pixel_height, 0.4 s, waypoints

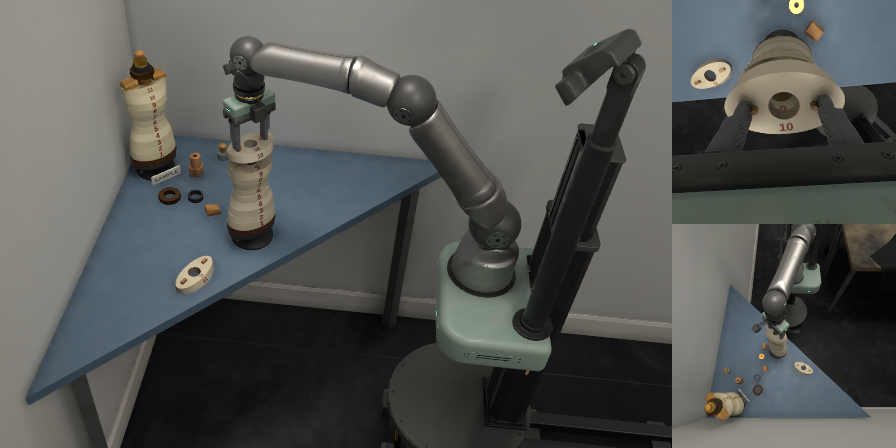R -139 1057 1374, 0 100 0, 77 0 64, 66. Base. Camera 1364, 4 69 72, 100 -6 0

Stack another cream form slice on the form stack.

R249142299500500500494 B500500500
